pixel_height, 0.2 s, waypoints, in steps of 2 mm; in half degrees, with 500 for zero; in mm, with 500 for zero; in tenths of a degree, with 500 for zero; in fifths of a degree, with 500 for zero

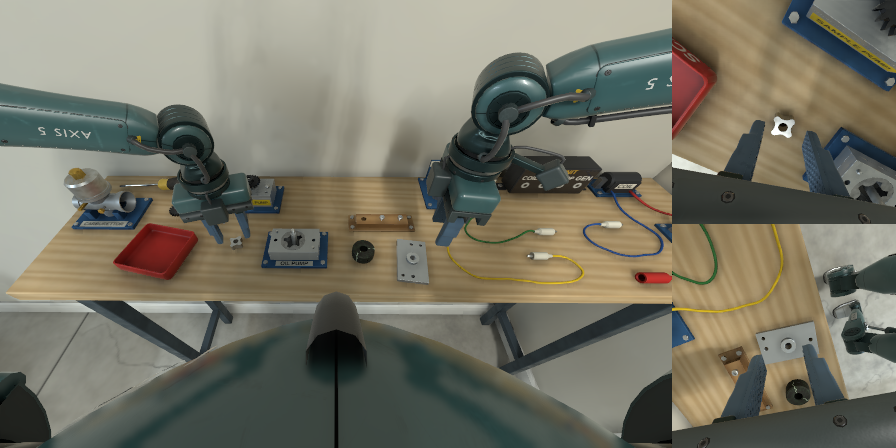R 171 327 268, 0 100 0, -14 0 -99, 38. L -199 398 311, 0 100 -1, 96 0 28, 40. Base. Head 0 50. Camera 1336, 0 77 64, 100 0 0

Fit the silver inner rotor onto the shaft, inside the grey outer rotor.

R441226505 L233237461500499500500 B500500500
